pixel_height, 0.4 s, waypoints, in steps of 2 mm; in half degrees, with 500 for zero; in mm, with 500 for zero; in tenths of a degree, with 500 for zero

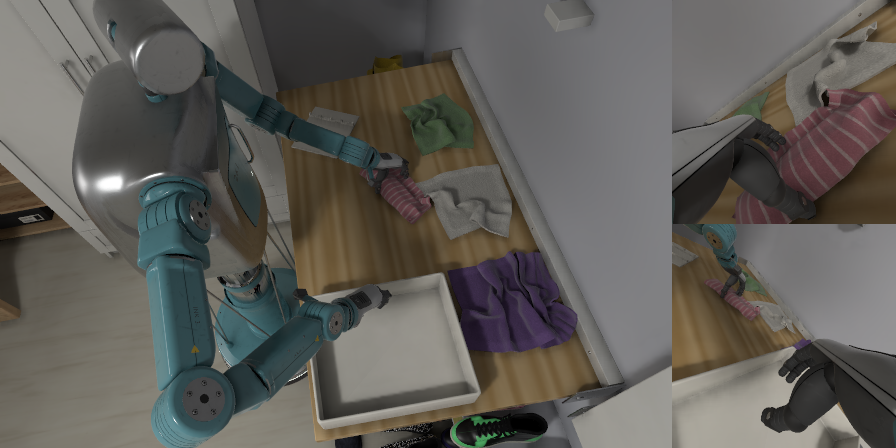R -37 978 395, -1 99 10, 82 -5 58, 50, tips 15 14 124, 21 79 125, 4 80 125. L 52 1116 860, 2 100 -3, -84 1 -54, 86, tips 15 4 125, 21 -97 126, 4 -97 125. Base. Camera 1915, -9 84 54, 99 11 0

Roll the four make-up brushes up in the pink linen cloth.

R364309469500500500501t500500500i500501500m500500500 L390182398500500500489t500494501i500506501m500504500 B500500500
